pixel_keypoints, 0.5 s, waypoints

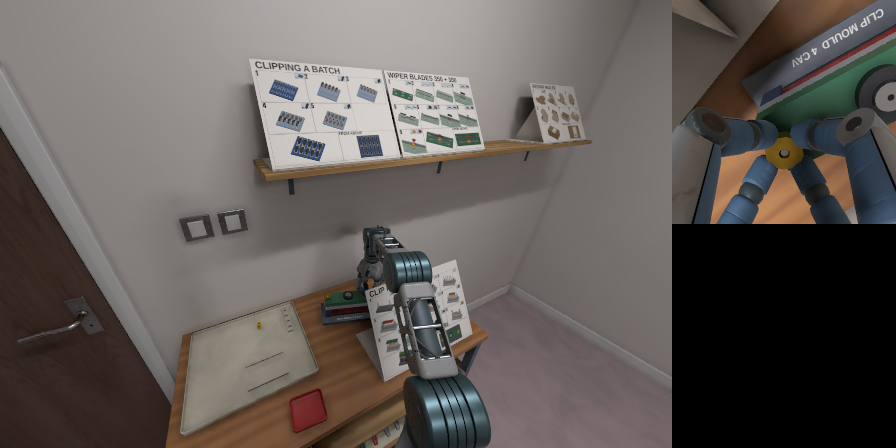R 139 280 943, 0 89 45, -39 -41 82, 22, tips 0 -20 156, 21 0 157, 0 21 157, -21 0 157. Base. Camera 1590, 0 -89 -45

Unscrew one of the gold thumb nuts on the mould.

R534563500533605492530591508t500492501i508500500m500508500r492500500 B500500500
